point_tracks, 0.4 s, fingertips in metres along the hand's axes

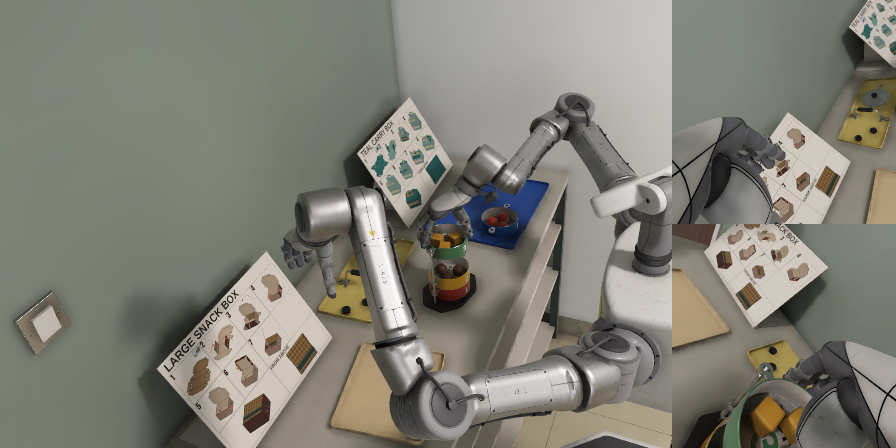R 293 39 1636, 15 81 57, -99 14 7, 104, tips 9 -11 132, 25 113 135, 7 113 135, -10 112 131. L -33 96 1189, 15 81 57, 51 43 -74, 104, tips 9 10 133, 25 -112 135, 7 -113 135, -11 -113 131. Base. Camera 1995, -15 -81 -56
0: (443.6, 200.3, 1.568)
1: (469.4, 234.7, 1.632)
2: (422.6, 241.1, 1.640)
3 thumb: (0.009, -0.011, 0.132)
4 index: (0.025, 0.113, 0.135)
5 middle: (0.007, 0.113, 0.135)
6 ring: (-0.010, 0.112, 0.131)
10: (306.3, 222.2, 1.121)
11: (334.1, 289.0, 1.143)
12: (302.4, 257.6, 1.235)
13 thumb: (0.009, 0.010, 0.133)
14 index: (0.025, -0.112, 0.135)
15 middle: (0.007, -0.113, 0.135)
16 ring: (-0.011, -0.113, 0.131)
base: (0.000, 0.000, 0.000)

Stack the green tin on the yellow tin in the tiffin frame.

0: (444.1, 208.8, 1.583)
1: (467.6, 242.9, 1.647)
2: (425.3, 248.6, 1.654)
3 thumb: (0.008, 0.011, 0.135)
4 index: (0.024, 0.102, 0.138)
5 middle: (0.007, 0.105, 0.135)
6 ring: (-0.010, 0.108, 0.132)
10: (306.4, 222.2, 1.121)
11: (334.2, 289.0, 1.143)
12: (302.4, 257.6, 1.235)
